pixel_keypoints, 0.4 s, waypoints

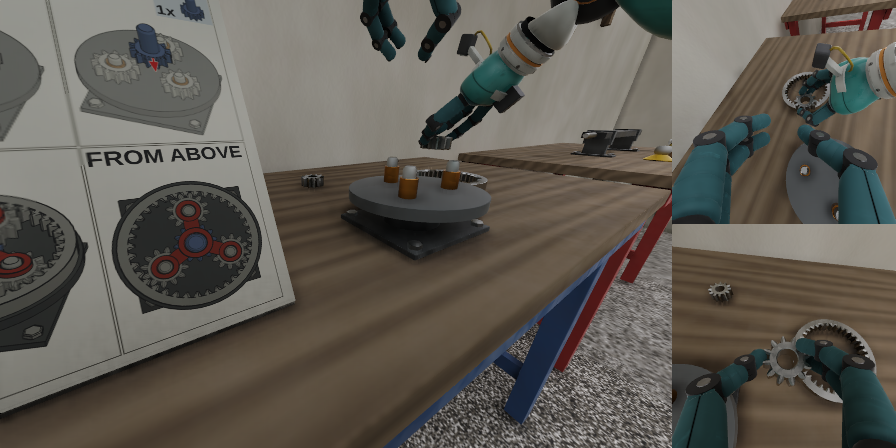R 187 -166 447, -34 36 87, 82 -34 46, 37, tips 0 -28 145, 12 21 145, -12 32 147. L 99 -241 324, 32 30 90, 75 51 -43, 29, tips 0 24 145, 12 -23 146, -12 -23 147. Base. Camera 139, 0 -92 -39

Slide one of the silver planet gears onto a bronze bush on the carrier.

R675241349598349393613345382t500509498i500500500m500487497 L565095498586237501557228496t500500500i500501500m500500500 B500500500
